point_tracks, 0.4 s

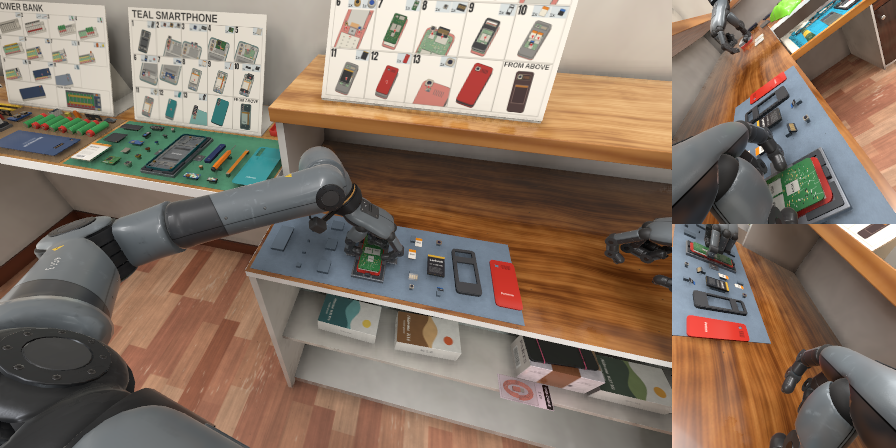R 521 82 515, 0 70 71, -52 -61 60, 25, tips 17 18 107, 27 75 109, 6 44 75, -13 40 66. L 76 66 626, -1 70 71, -100 -7 6, 23, tips 17 -19 108, 26 -72 109, 6 -44 64, -14 -42 56. Base. Camera 506, 0 -70 -71
0: (694.5, 221.1, 0.430)
1: (650.0, 279.3, 0.502)
2: (620.6, 260.9, 0.529)
3: (0.017, 0.018, 0.107)
4: (0.027, 0.075, 0.109)
5: (0.006, 0.044, 0.075)
6: (-0.013, 0.040, 0.066)
10: (376.9, 212.8, 0.541)
11: (360.7, 253.4, 0.627)
12: (381.0, 254.9, 0.625)
13: (0.017, -0.019, 0.108)
14: (0.026, -0.072, 0.109)
15: (0.006, -0.044, 0.064)
16: (-0.014, -0.042, 0.056)
base: (0.000, 0.000, 0.000)

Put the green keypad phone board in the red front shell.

0: (694.5, 221.1, 0.430)
1: (650.1, 279.4, 0.502)
2: (620.6, 260.9, 0.529)
3: (0.017, 0.018, 0.108)
4: (0.026, 0.075, 0.109)
5: (0.006, 0.044, 0.074)
6: (-0.013, 0.040, 0.067)
10: (376.8, 213.9, 0.543)
11: (364.2, 254.5, 0.629)
12: (377.4, 255.5, 0.627)
13: (0.018, -0.022, 0.107)
14: (0.026, -0.069, 0.108)
16: (-0.013, -0.042, 0.056)
